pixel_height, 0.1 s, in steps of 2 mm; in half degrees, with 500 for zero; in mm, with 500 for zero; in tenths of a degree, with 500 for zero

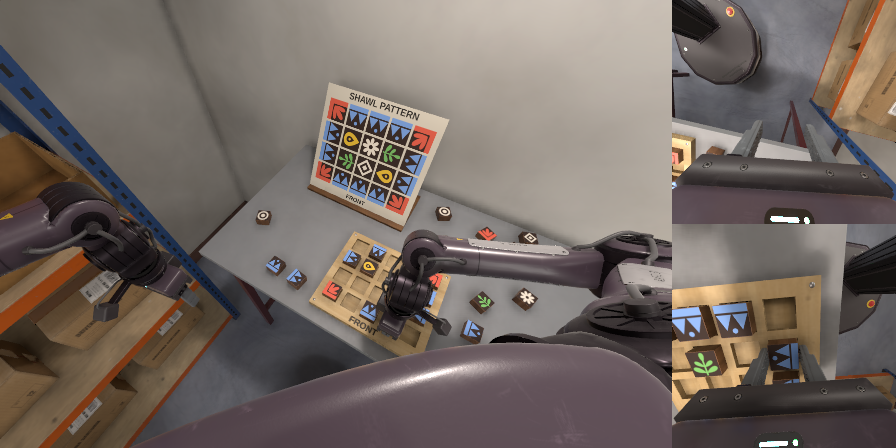R 135 685 195, 0 100 0, -50 0 -86, 42. L -341 574 221, 0 100 0, -94 0 34, 60. Base. Camera 1518, 0 81 58, 100 0 0

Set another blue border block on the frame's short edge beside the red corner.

R390320423500500500512 L179294472 B500500500
